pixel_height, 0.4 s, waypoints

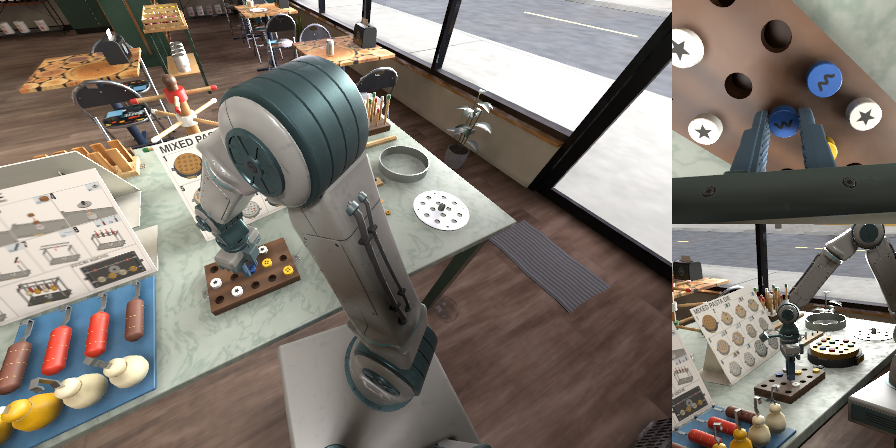R -235 584 326, 0 100 -1, 33 1 94, 24. Camera 626, 0 77 64, 100 0 0

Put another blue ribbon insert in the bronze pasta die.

R248261072500500500486
